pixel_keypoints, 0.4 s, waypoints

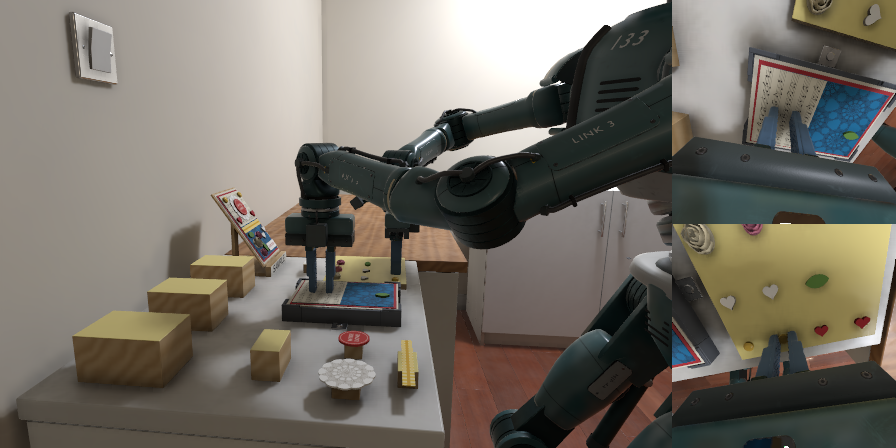R 124 90 923, 0 98 19, 13 -19 97, 13. L -25 104 765, 1 98 19, 99 2 -13, 18. Base. Camera 291, 0 -98 -19

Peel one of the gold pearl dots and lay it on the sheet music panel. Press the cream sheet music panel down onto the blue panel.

R560479501558567504558562498 L487479540497578539477577539 B500500500
